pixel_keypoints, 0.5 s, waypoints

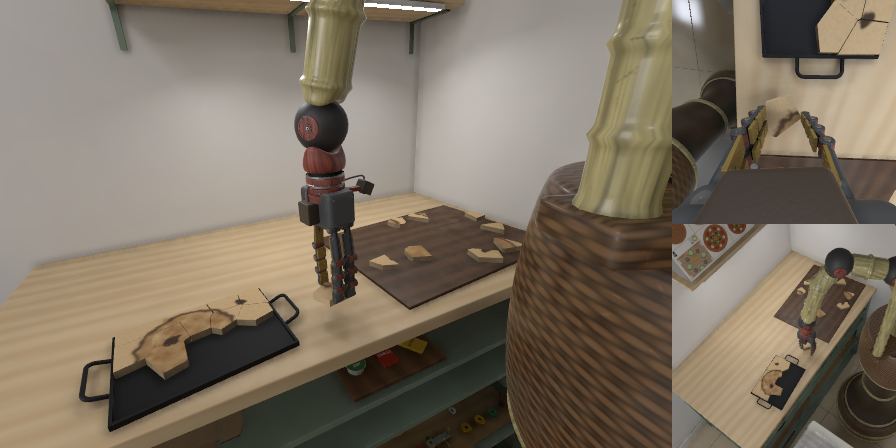R -6 106 590, 6 93 37, -58 -27 77, 55. Base. Camera 385, -5 -93 -36

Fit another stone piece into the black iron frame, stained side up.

R365536334383657336378621354 B500500500
